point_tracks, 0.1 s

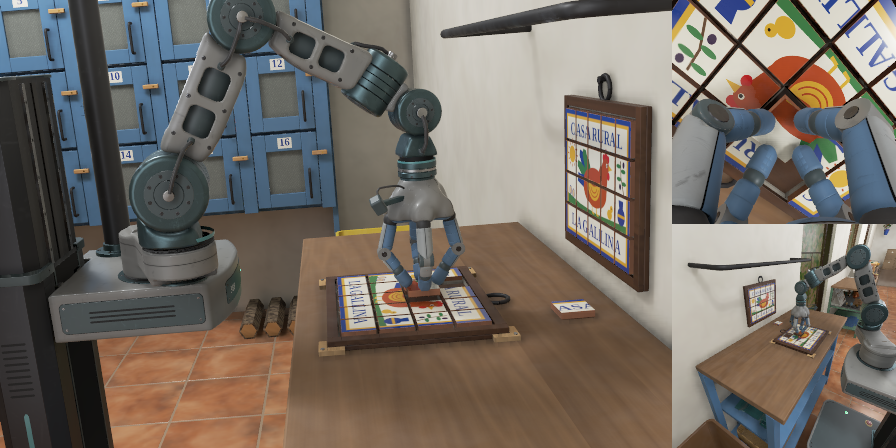R 138 82 1167, 7 97 23, -2 -22 97, 29, tips 0 -24 157, 26 0 158, 0 24 158, -23 0 157. Base. Camera 1224, -8 -97 -22
0: (417.8, 200.9, 1.140)
1: (423.5, 279.1, 1.143)
2: (419.5, 270.0, 1.191)
3: (0.000, -0.024, 0.157)
4: (0.026, 0.000, 0.158)
5: (0.000, 0.024, 0.158)
6: (-0.023, 0.000, 0.157)
base: (0.000, 0.000, 0.000)

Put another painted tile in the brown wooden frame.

0: (417.4, 202.3, 1.140)
1: (422.5, 279.1, 1.150)
2: (419.7, 272.6, 1.184)
3: (0.000, -0.013, 0.153)
4: (0.007, 0.000, 0.149)
5: (0.000, 0.006, 0.149)
6: (-0.007, 0.000, 0.149)
